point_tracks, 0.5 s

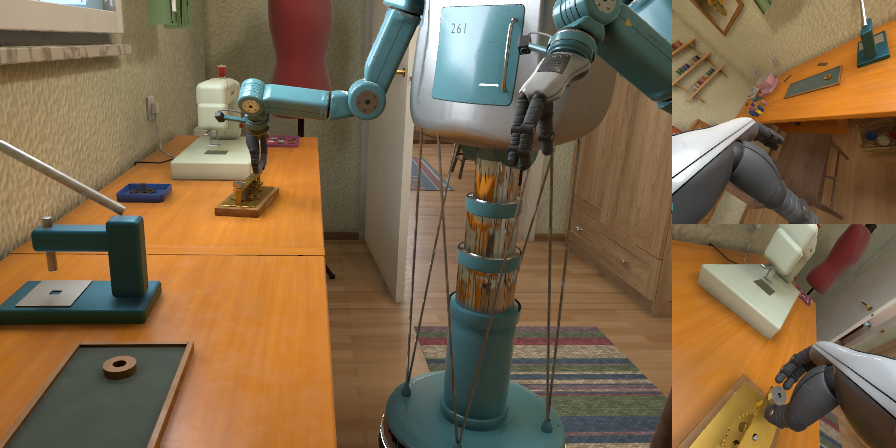R -214 -157 1642, -2 96 29, 10 -29 95, 33, tips 15 23 124, 23 70 125, 6 71 125. L 276 -100 844, -2 96 29, 60 -22 77, 96, tips 15 12 123, 21 -106 124, 4 -106 125. Base. Camera 413, 2 -96 -29
0: (255.6, 120.9, 1.607)
1: (254.2, 167.2, 1.617)
2: (258.5, 163.3, 1.667)
3: (0.015, 0.023, 0.124)
4: (0.023, 0.070, 0.125)
5: (0.006, 0.071, 0.125)
10: (543.0, 62.8, 0.809)
11: (546.3, 146.6, 0.888)
12: (517.0, 157.2, 0.799)
13: (0.015, 0.012, 0.123)
14: (0.021, -0.106, 0.124)
15: (0.004, -0.106, 0.125)
base: (0.000, 0.000, 0.000)

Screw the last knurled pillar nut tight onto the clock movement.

0: (255.7, 120.9, 1.607)
1: (264.1, 166.5, 1.629)
2: (248.7, 164.1, 1.655)
5: (0.006, 0.072, 0.125)
10: (543.0, 62.4, 0.809)
11: (546.3, 146.3, 0.888)
12: (517.0, 156.8, 0.799)
